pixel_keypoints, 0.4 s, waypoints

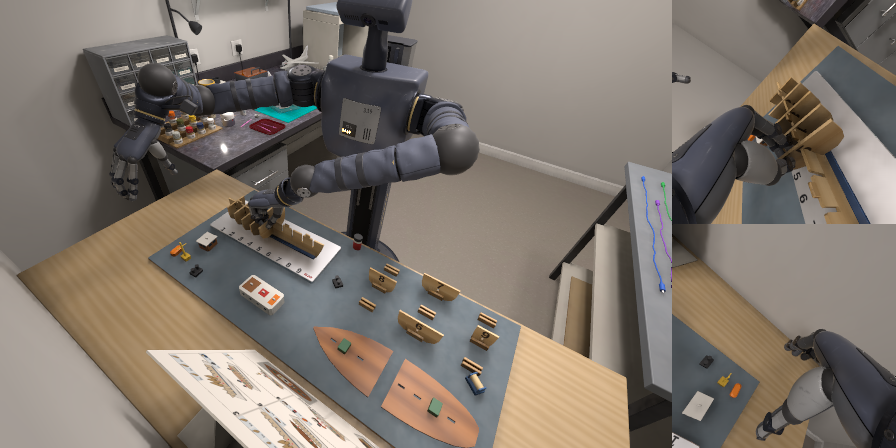R -429 -98 717, -6 74 67, -45 58 -67, 96, tips 15 -12 123, 21 106 124, 4 106 125, -13 107 122, -28 104 102. L -192 -2 845, -23 77 60, 84 47 -28, 0, tips 15 -39 124, 24 -53 126, 6 -54 125, -10 -42 56, -22 -42 51. Base. Camera 671, 6 -74 -67

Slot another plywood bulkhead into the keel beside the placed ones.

R298366500t500500500 L435447509433503508427498508t501486495i498508497m499507497r500501500l501501500 B500500500
